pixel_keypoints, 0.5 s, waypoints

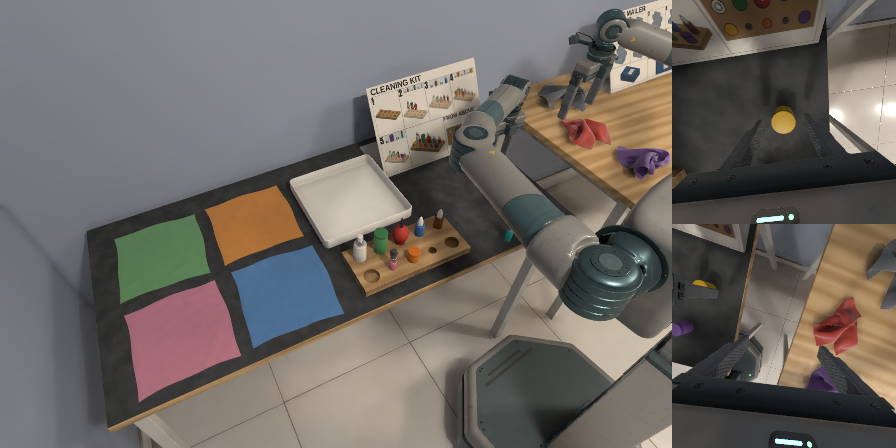R 770 -375 1384, 4 67 75, 83 -44 35, 128. L 527 -220 1448, 4 67 75, 90 -34 26, 74. Base. Camera 1810, -4 -66 -75

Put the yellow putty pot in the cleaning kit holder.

R752273499723337499751313499 L662366511665403511643414511
